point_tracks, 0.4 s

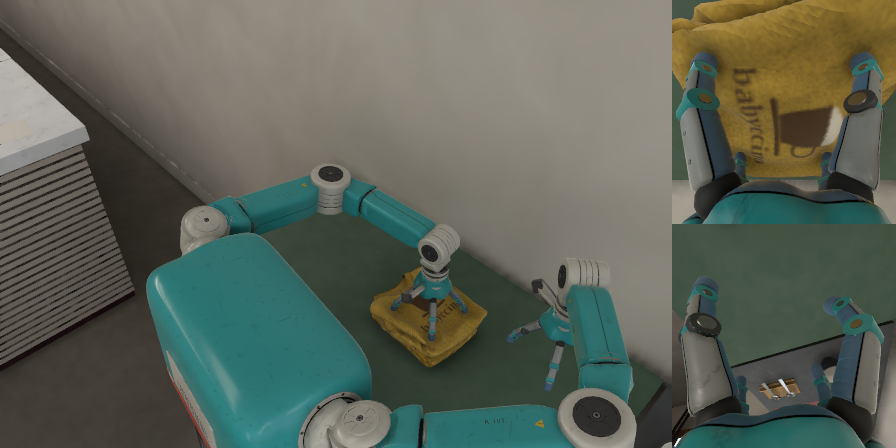R 426 253 1102, 1 74 67, 92 25 -30, 126, tips 0 -83 118, 60 0 123, 0 59 123, -82 0 118. L 222 204 1337, 1 75 66, -100 -3 5, 126, tips 0 83 118, 83 0 117, 0 -83 118, -83 0 118. Base. Camera 1929, -1 -74 -67
0: (568.0, 312.7, 1.022)
1: (514.2, 339.9, 1.124)
2: (591.2, 363.7, 1.081)
3: (0.000, -0.083, 0.118)
4: (0.060, 0.000, 0.123)
5: (0.000, 0.059, 0.123)
6: (-0.082, 0.000, 0.118)
10: (433.3, 273.9, 1.257)
11: (397.2, 307.4, 1.341)
12: (458.9, 309.7, 1.333)
13: (0.000, 0.083, 0.118)
14: (0.083, 0.000, 0.117)
15: (0.000, -0.083, 0.118)
16: (-0.083, 0.000, 0.118)
base: (0.000, 0.000, 0.000)

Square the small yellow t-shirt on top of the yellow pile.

0: (568.0, 312.6, 1.022)
1: (514.2, 339.9, 1.124)
2: (591.2, 363.6, 1.081)
3: (0.000, -0.082, 0.119)
6: (-0.083, 0.000, 0.118)
10: (432.8, 272.1, 1.262)
11: (396.8, 305.3, 1.346)
12: (458.3, 308.1, 1.338)
13: (0.000, 0.082, 0.118)
